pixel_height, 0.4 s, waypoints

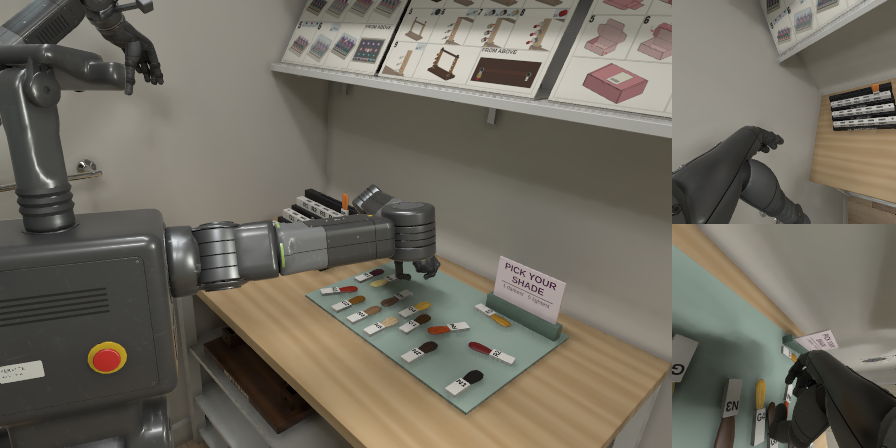R 215 576 1008, 9 89 -44, 99 -4 11, 17, tips 16 25 106, 17 69 108, 6 43 74, -10 40 66, -21 39 60. L -422 142 1094, 1 100 8, -20 8 -98, 96, tips 15 12 123, 21 -106 124, 4 -106 125, -13 -107 122, -28 -104 102. Base. Camera 650, 1 39 92, 100 -3 0

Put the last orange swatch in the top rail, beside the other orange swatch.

R428290068522555497500t501501500i500499500m500500500r500500500l500500500 L143083508 B500500500
